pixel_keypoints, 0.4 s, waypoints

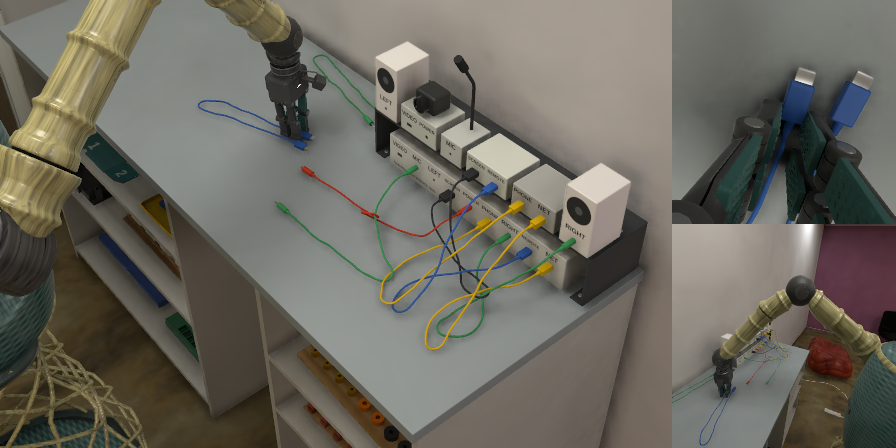R -92 -213 2180, 9 74 67, -52 61 -60, 16. Base. Camera 2202, -4 -73 -68

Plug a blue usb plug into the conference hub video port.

R451285499460349497455357501 B500500500
